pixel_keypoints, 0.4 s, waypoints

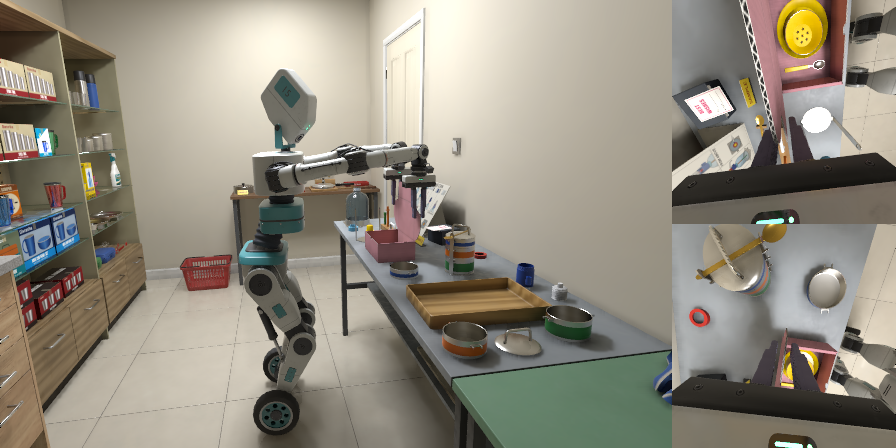R 343 -37 1714, 3 98 21, -99 7 -16, 24. L 294 -108 2000, 1 93 37, -99 7 -14, 19. Base. Camera 558, -3 -98 -22

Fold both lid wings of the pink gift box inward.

R581442500583485499579486501 L560430500557466501561465499
